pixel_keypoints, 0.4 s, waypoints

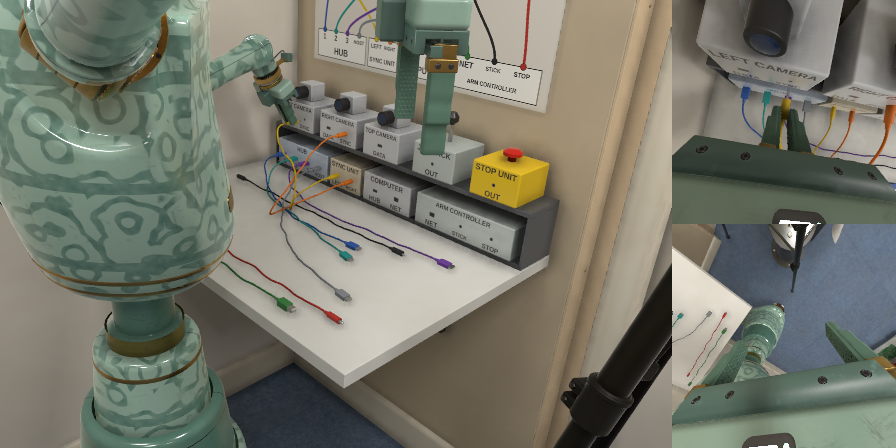R 79 -99 589, -4 90 43, 10 43 -90, 110. L -121 -276 1595, 33 65 68, 68 33 -65, 10. Base. Camera 611, 4 -90 -43

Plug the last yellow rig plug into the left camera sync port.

R592152500 L438286504458342506454340501
